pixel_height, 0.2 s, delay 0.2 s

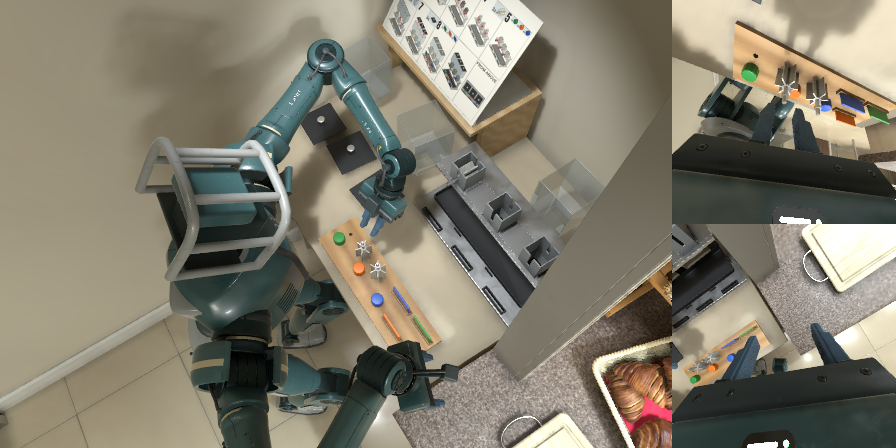R 65 1060 169, 42 90 7, 18 -1 -98, 72. L -48 1253 576, -37 87 -34, 69 0 -73, 26. Base. Camera 1392, -10 90 42, 99 11 0

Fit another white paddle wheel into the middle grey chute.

R431380332 L364236110499500501500 B500500500
